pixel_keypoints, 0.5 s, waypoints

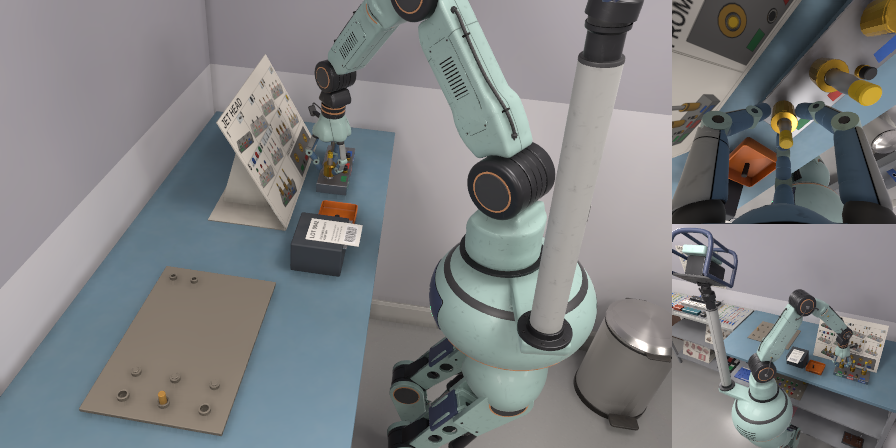R -16 -154 1439, -6 76 64, 99 -1 10, 34, tips 0 -26 146, 21 12 147, -22 12 146. Base. Camera 807, 6 -80 -60

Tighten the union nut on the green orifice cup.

R495349500490419486496400514t500499500i502501500m499501500 B500500500
